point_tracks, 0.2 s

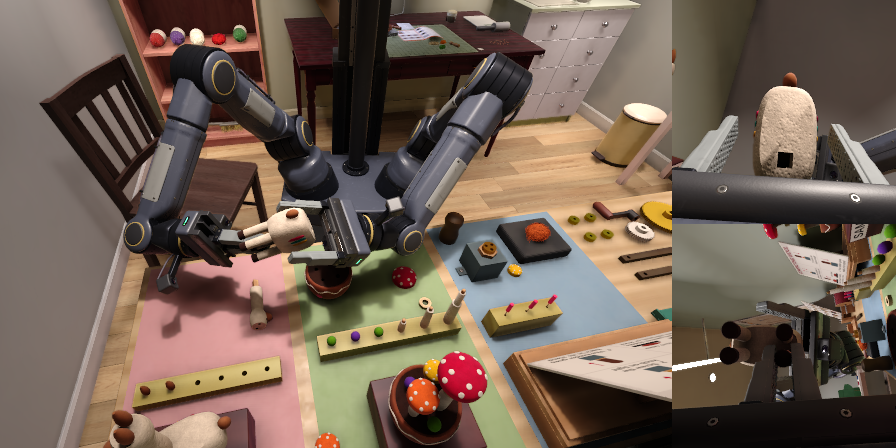R -125 32 550, 95 5 -30, 22 56 80, 12. L -70 11 521, -86 -3 -52, -27 -82 49, 82. Base. Camera 591, 2 -69 -73
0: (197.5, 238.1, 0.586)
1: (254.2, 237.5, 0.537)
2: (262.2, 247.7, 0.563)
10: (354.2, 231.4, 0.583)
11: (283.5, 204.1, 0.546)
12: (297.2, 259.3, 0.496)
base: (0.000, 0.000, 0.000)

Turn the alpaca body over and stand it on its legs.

0: (197.6, 238.2, 0.586)
1: (255.8, 239.5, 0.542)
2: (260.8, 245.8, 0.558)
10: (353.8, 231.2, 0.583)
11: (285.7, 213.9, 0.537)
12: (294.0, 247.4, 0.506)
